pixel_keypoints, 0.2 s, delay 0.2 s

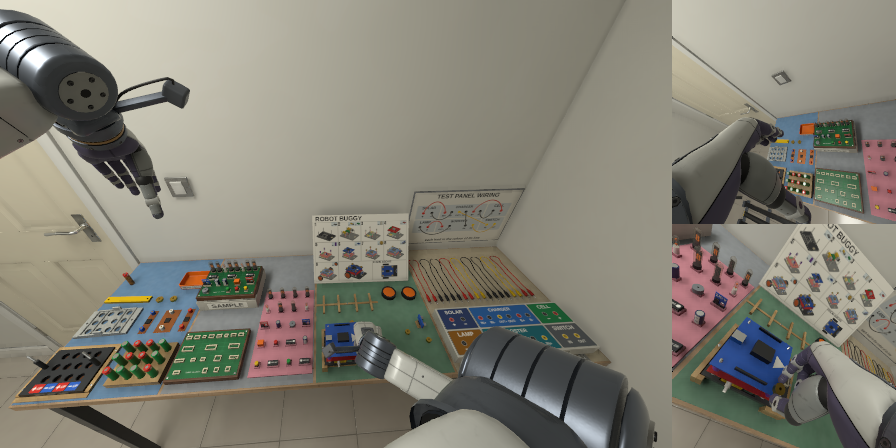R 72 377 675, 1 82 57, 1 -57 82, 8, tips 17 31 124, 17 63 125, 6 44 68, -10 40 60, -21 40 54. L -335 -47 412, 0 82 57, 61 46 -65, 96, tips 15 12 123, 21 -106 124, 4 -106 125, -13 -107 122, -28 -104 102. Base. Camera 787, 0 -82 -57

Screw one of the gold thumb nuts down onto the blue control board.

R524651499526691503517680496t498499501i498499501m500499507r500500506l500499506 L282358506321480505316445505 B500500500
